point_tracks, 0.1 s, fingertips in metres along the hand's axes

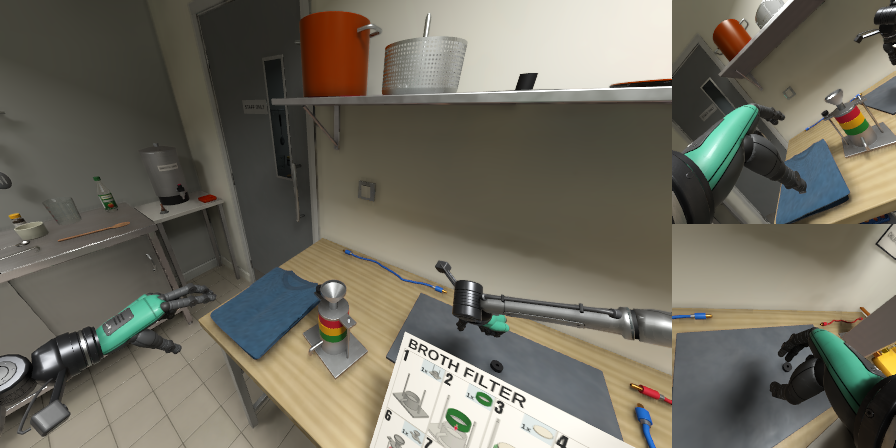R 362 269 600, 2 74 67, 97 -17 16, 42, tips 15 18 124, 24 76 126, 7 76 126, -10 40 66, -22 39 59. L -302 204 470, 41 41 81, -46 86 -21, 96, tips 15 12 123, 24 -105 124, 6 -106 125, -10 -40 66, -21 -39 60. Base. Camera 682, 0 -89 -46
0: (489.9, 300.5, 0.520)
1: (459.8, 326.3, 0.595)
2: (480.2, 320.8, 0.605)
3 thumb: (0.015, 0.018, 0.124)
4 index: (0.024, 0.076, 0.126)
5 middle: (0.007, 0.076, 0.126)
6 ring: (-0.010, 0.040, 0.066)
7 little: (-0.022, 0.039, 0.059)
10: (124.1, 316.0, 0.373)
11: (174.5, 347.4, 0.458)
12: (207.3, 294.6, 0.482)
13 thumb: (0.015, 0.012, 0.123)
14 index: (0.024, -0.105, 0.124)
15 middle: (0.006, -0.106, 0.125)
16 ring: (-0.010, -0.040, 0.066)
17 little: (-0.021, -0.039, 0.060)
base: (0.000, 0.000, 0.000)

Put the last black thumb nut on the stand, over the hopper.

0: (513.5, 312.2, 0.512)
1: (477.9, 332.7, 0.595)
2: (500.6, 330.4, 0.598)
7 little: (-0.021, 0.039, 0.060)
10: (123.9, 315.7, 0.372)
11: (174.4, 347.1, 0.458)
12: (207.2, 294.3, 0.482)
14 index: (0.023, -0.106, 0.124)
